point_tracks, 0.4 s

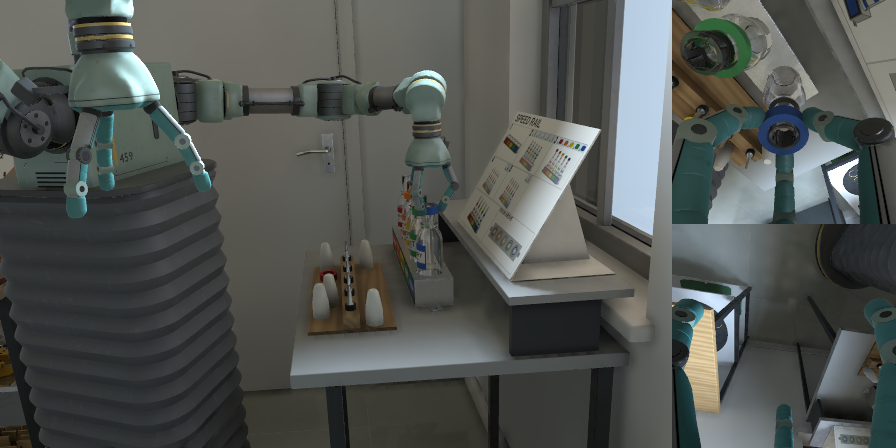R -238 -42 652, 7 96 27, 34 -28 90, 142, tips 0 -82 147, 71 41 147, -71 41 147. L 200 -39 1224, 7 96 26, 99 -4 -10, 38, tips 0 26 146, 23 -14 146, -24 -13 146. Base. Camera 516, -7 -96 -27
0: (110.7, 79.6, 0.620)
1: (76.1, 203.8, 0.579)
2: (171.3, 172.8, 0.725)
3: (0.000, -0.082, 0.147)
4: (0.071, 0.041, 0.147)
5: (-0.071, 0.041, 0.147)
10: (426.2, 149.8, 1.192)
11: (441.1, 204.5, 1.221)
12: (414.1, 205.6, 1.227)
13: (0.000, 0.026, 0.146)
14: (0.023, -0.014, 0.146)
15: (-0.024, -0.013, 0.146)
base: (0.000, 0.000, 0.000)

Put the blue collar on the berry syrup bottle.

0: (110.7, 79.6, 0.620)
1: (76.2, 203.8, 0.579)
2: (171.4, 172.9, 0.725)
10: (426.4, 162.2, 1.199)
11: (437.8, 216.4, 1.228)
12: (417.9, 217.2, 1.233)
13: (0.000, 0.018, 0.143)
14: (0.014, -0.008, 0.142)
15: (-0.015, -0.007, 0.142)
